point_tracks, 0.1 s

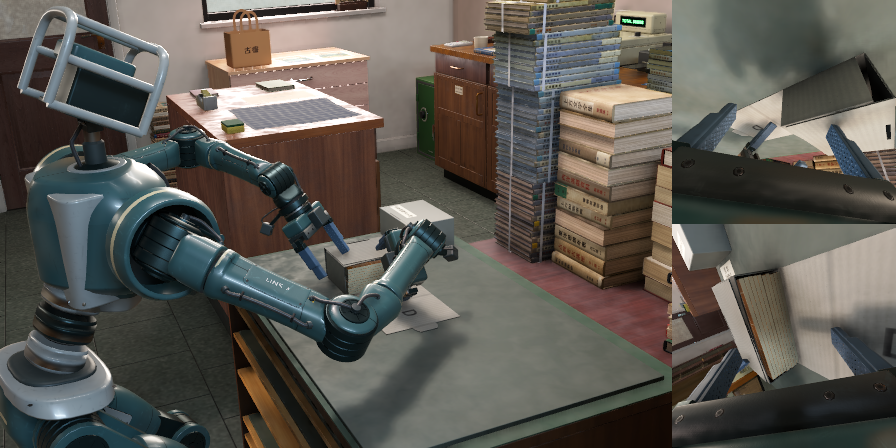R 114 103 1633, -26 35 90, 28 92 -28, 109. L -8 77 1659, 56 82 13, 40 -41 82, 110. Base. Camera 726, -5 -94 -34
0: (408.5, 253.6, 1.525)
1: (379.9, 243.3, 1.651)
2: (398.5, 300.6, 1.615)
10: (299.1, 213.3, 1.643)
11: (343.0, 245.9, 1.712)
12: (318.2, 273.2, 1.605)
base: (0.000, 0.000, 0.000)

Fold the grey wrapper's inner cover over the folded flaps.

0: (406.1, 252.2, 1.535)
1: (378.3, 246.7, 1.663)
2: (398.0, 302.7, 1.617)
10: (299.7, 212.2, 1.642)
11: (343.3, 245.5, 1.711)
12: (318.5, 272.0, 1.603)
